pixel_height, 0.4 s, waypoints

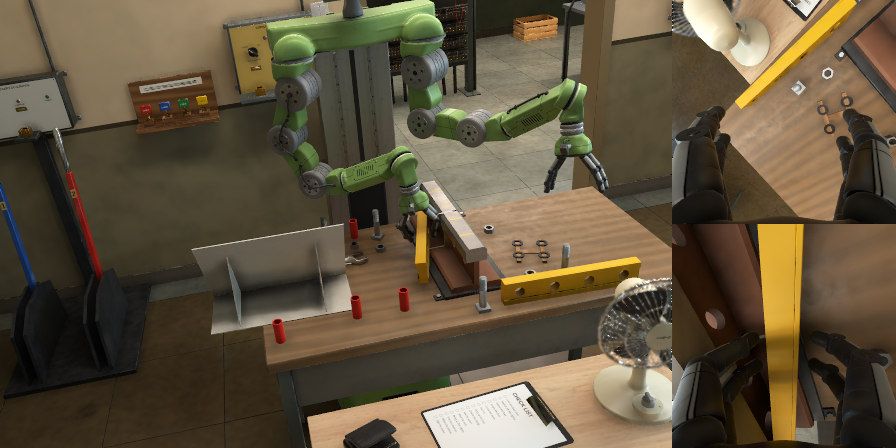R 157 1013 1715, 19 98 -4, -97 20 13, 56, tips 18 -35 147, 18 37 147, -18 37 146, -18 -34 147. L 576 829 1571, 5 97 -25, -81 18 55, 126, tips 18 74 147, 18 -74 147, -18 -74 147, -18 74 147. Base. Camera 1099, -6 48 87, 99 12 0

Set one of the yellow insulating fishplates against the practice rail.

R421227103500500500499t500500500i500498500m500499500r500488499 L575186270500500500500 B500500500
